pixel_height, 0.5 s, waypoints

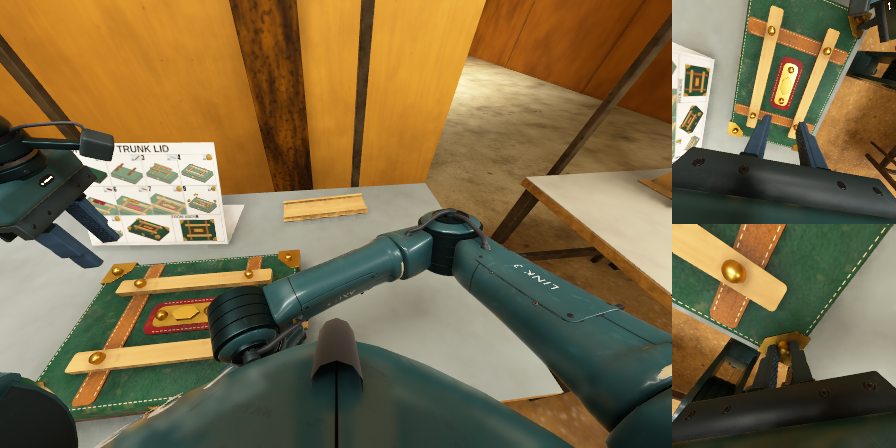R -97 454 95, 2 100 0, 63 -1 78, 18. L -332 243 198, 0 100 0, 17 0 -99, 35. Base. Head 0 45. Camera 547, 0 71 71, 100 0 0

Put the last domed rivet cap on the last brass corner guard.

R279369090500500500515 L096246304 B500500500 E499500
